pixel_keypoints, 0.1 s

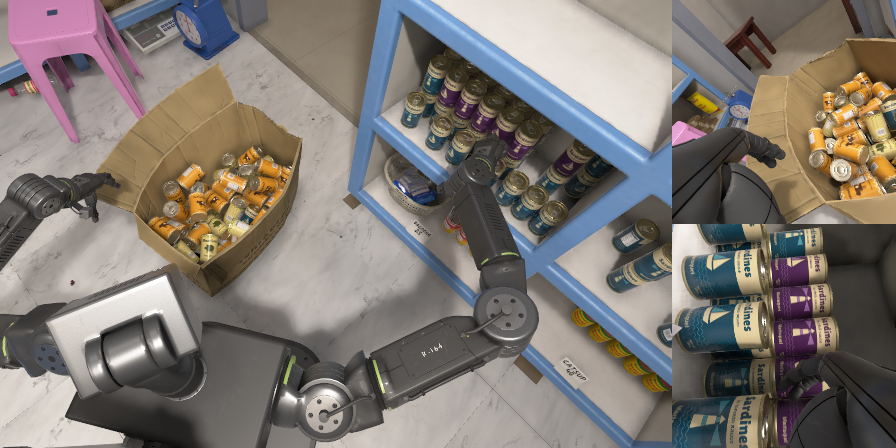R 378 -150 971, 67 17 73, 7 -98 16, 63, tips 12 1 105, 20 77 105, 5 77 105, -8 34 55, -18 33 50. L -563 -55 995, -7 45 89, -22 86 -46, 81, tips 13 11 103, 20 -89 104, 5 -89 105, -8 -33 56, -18 -32 51. Base. Camera 1364, 7 -45 -89

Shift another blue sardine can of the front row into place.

R628385469650437471651381473t500499500i500499500m500500500r500500499l500500499 L246423500260491500280440500t500500500i500500500m500500500r500500500l500500500 B500500500
